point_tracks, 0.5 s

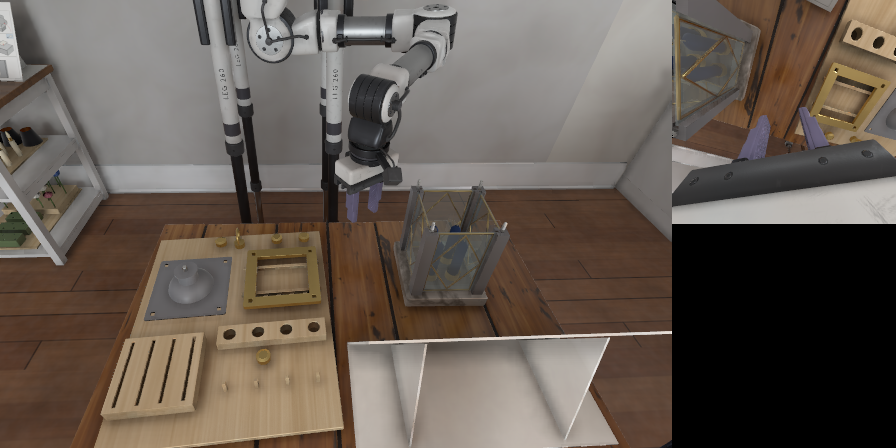R 52 -27 725, -3 75 67, -80 38 -46, 42. Base. Camera 646, 3 -74 -67
0: (366.9, 155.8, 0.645)
1: (373.8, 203.3, 0.739)
2: (349.4, 214.9, 0.711)
base: (0.000, 0.000, 0.000)

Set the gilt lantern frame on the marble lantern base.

0: (318.1, 206.2, 0.687)
1: (332.7, 249.8, 0.772)
2: (303.0, 252.9, 0.762)
